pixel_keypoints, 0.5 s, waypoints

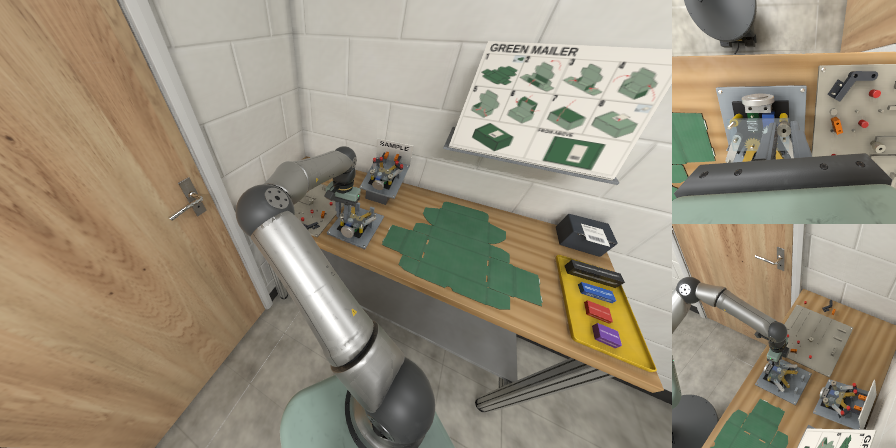R 24 -35 836, 0 72 69, -91 -29 30, 19. Base. Head -21 44. Camera 627, 0 -72 -69

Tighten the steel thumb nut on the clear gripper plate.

R506445499505488497505482501 B500500500 E501500
